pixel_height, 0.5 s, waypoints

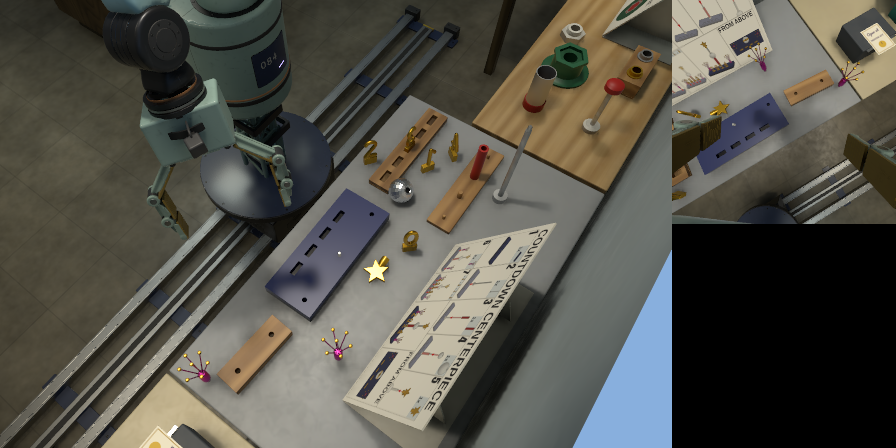R -205 813 466, 20 93 -30, -96 12 -27, 176. Base. Camera 1077, -3 87 48, 100 4 0

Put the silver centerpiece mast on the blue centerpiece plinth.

R236216265500500500501 B499641497
